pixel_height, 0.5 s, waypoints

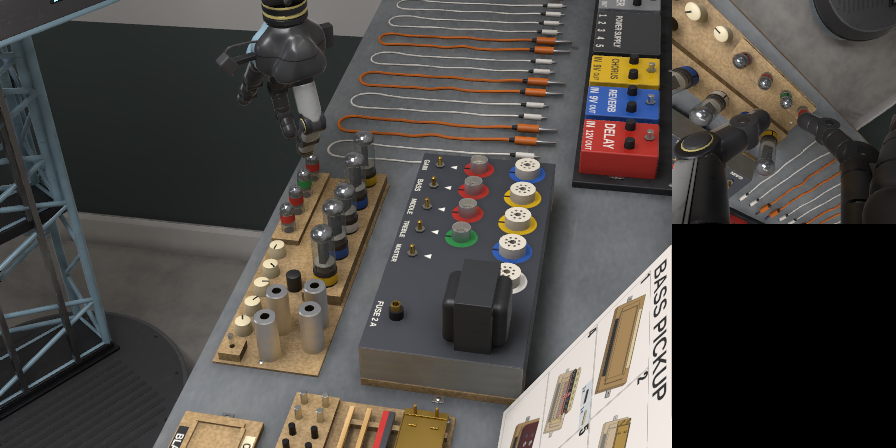R -105 754 1246, -1 100 0, -45 0 90, 29, tips 0 -27 176, 30 121 161, 0 25 178, -30 121 161. Camera 867, -4 59 80, 100 7 0

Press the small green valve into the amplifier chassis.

R300148082500494500501t500499500i500504497m500500500r500504497
